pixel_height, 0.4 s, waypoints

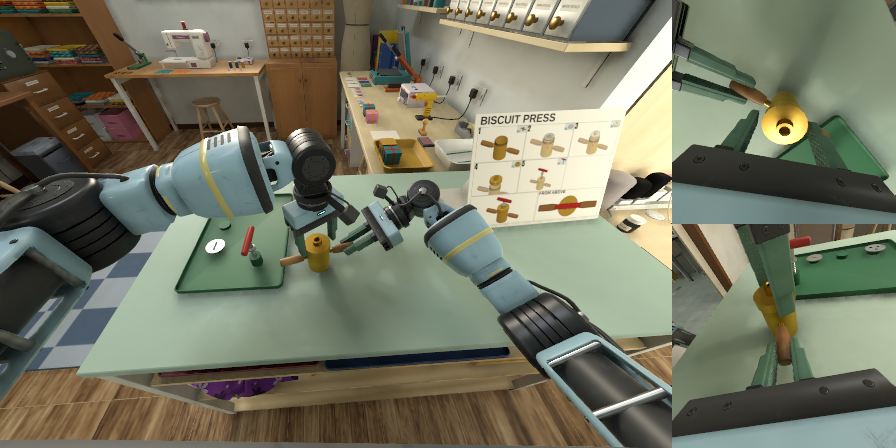R 28 430 345, -83 48 -27, -31 0 95, 19. L -42 388 324, 0 100 0, -80 0 -60, 68. Base. Camera 471, 0 71 70, 100 0 0

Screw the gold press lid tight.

R346245041500500500488 L316241083500489500481 B500500500
